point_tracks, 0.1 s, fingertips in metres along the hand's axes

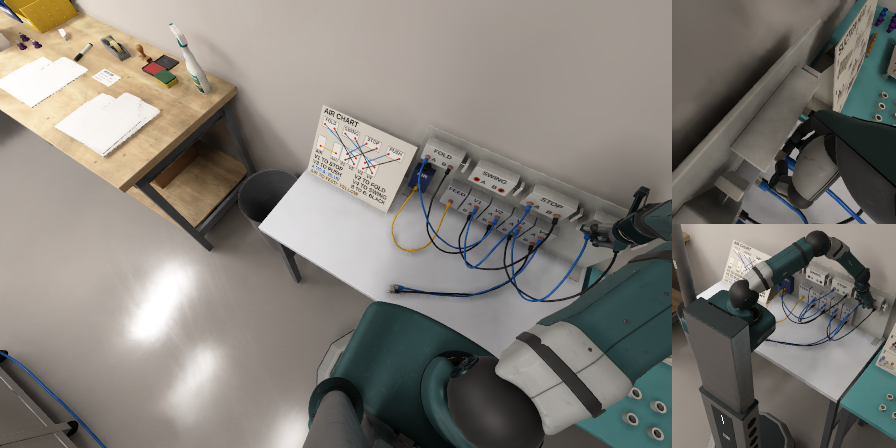R 729 30 845, -29 -8 95, 76 59 28, 2, tips 17 35 106, 19 58 107, 7 45 62. Base. Camera 1846, 0 -44 -90
0: (634.6, 238.7, 0.730)
1: (580.4, 231.0, 0.842)
2: (584.2, 235.3, 0.848)
3 thumb: (0.017, 0.035, 0.106)
4 index: (0.019, 0.058, 0.107)
5 middle: (0.007, 0.045, 0.062)
base: (0.000, 0.000, 0.000)

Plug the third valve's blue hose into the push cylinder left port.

0: (636.1, 236.0, 0.730)
1: (581.9, 229.1, 0.842)
2: (585.5, 233.0, 0.847)
3 thumb: (0.021, 0.048, 0.100)
4 index: (0.021, 0.045, 0.098)
5 middle: (0.007, 0.044, 0.063)
